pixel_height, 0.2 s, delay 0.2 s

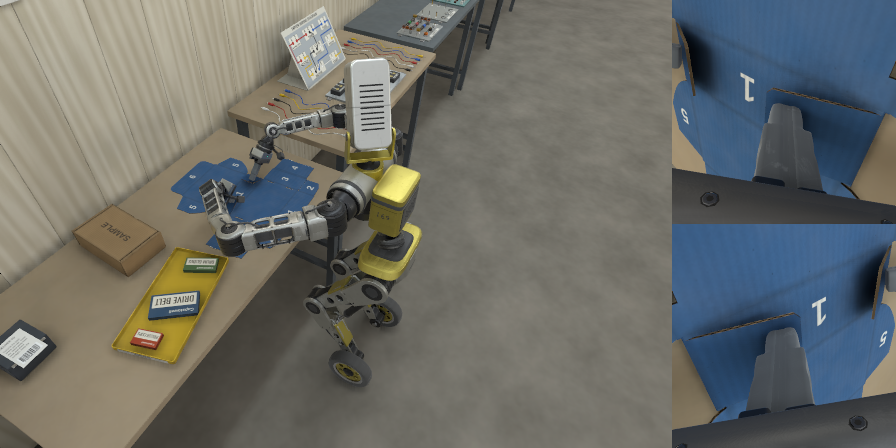R -306 1159 1378, -39 77 -50, -22 -61 -76, 0. L -368 1160 1243, 13 77 62, -44 61 -66, 0. Base. Camera 1199, 2 72 70, 100 -3 0

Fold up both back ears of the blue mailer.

R251181022500500500501 L232201022500500500501 B500500500
